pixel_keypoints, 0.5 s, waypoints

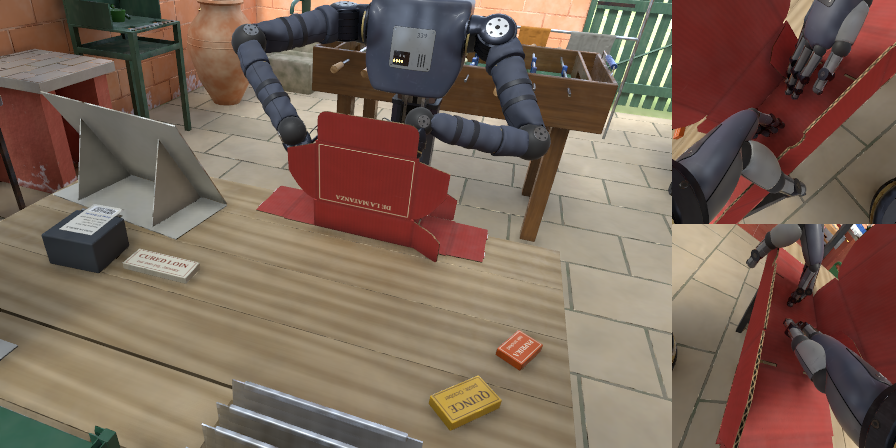R -31 -39 1303, -5 85 52, 79 36 -50, 30, tips 55 104 74, 27 144 96, 4 154 102, -17 144 98, -40 121 88. L 148 -51 1284, 3 79 62, 53 -54 66, 90, tips 15 4 125, 21 -101 126, 4 -101 126, -12 -102 121, -28 -101 104. Base. Camera 1422, 5 -85 -52

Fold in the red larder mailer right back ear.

R476406510469464506482471509i500499500m500500500r500500500l500502496 L557416502564458501546489507t500500500m500499500r500500500l500500500 B500500500
